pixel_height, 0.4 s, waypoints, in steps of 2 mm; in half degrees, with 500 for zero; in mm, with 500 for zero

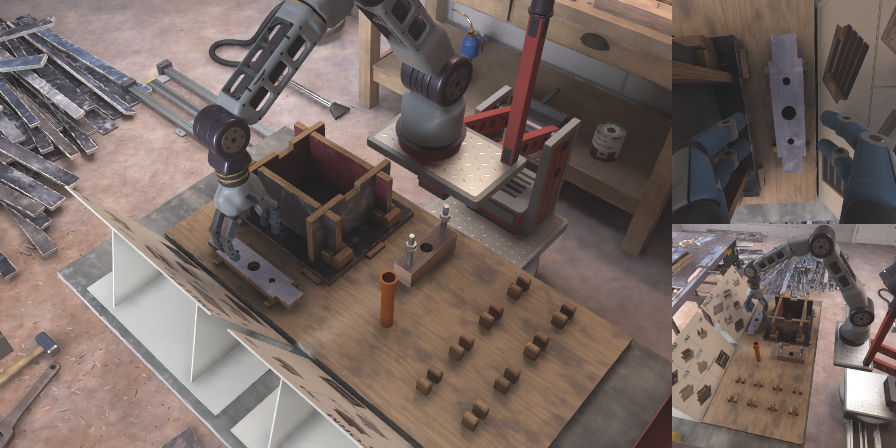R -193 983 898, 9 99 -7, -73 1 -68, 82, tips 18 -49 146, 18 49 147, -18 49 147, -18 -49 146. Camera 1984, -2 73 69, 100 2 0

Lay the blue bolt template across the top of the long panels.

R250252481500494501501t500500500i500500500m500501500r500500500
